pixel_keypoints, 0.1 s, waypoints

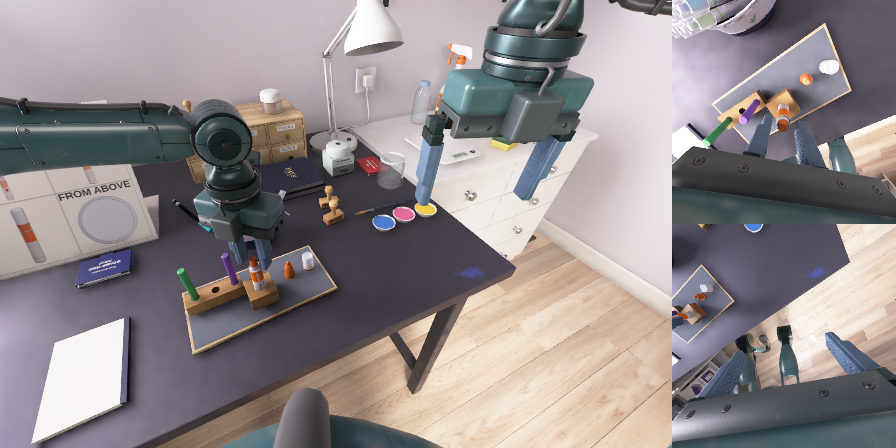R 159 -39 326, 0 76 65, 100 -6 7, 110. L -133 55 461, -1 76 65, 96 19 -21, 32. Base. Camera 1194, 0 -76 -65

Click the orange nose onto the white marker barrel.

R681276500 L401457500431553500404544499 B500500500
